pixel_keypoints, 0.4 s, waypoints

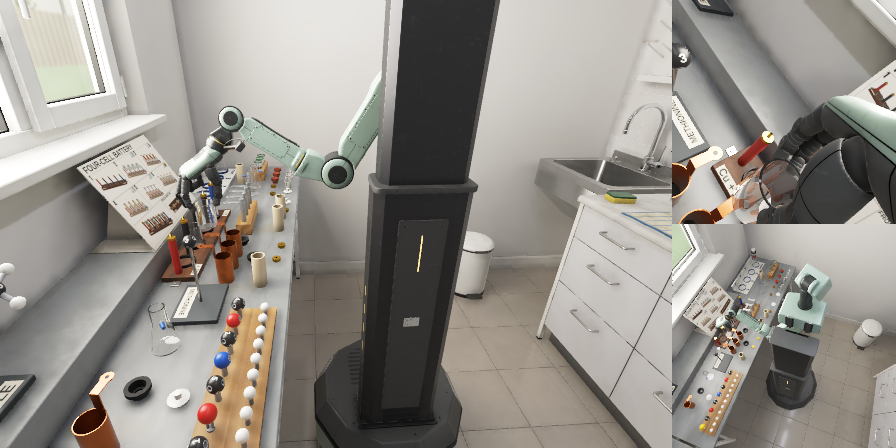R -397 -62 1059, 1 90 44, -86 23 -45, 50, tips 20 19 149, 31 88 150, 8 88 150, -13 51 68. Base. Camera 627, 1 -90 -44

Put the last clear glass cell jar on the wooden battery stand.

R340437510356489510338497509t501525495i498487498m500487497r500499500 B500500500
